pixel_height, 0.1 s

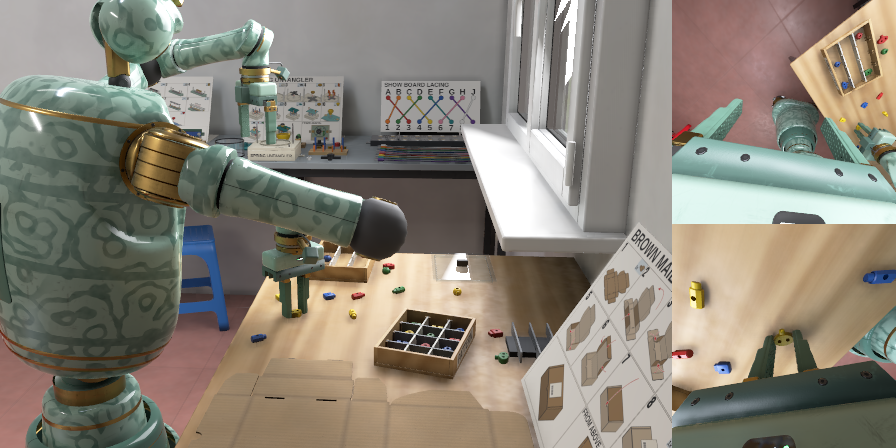R -84 559 1299, 0 100 -1, -79 -1 -61, 25. L -182 291 1671, 0 100 0, 57 0 -82, 110. Base. Camera 574, 0 29 96, 100 1 0

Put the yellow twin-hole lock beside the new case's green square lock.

R294304022500500500496 L257134283
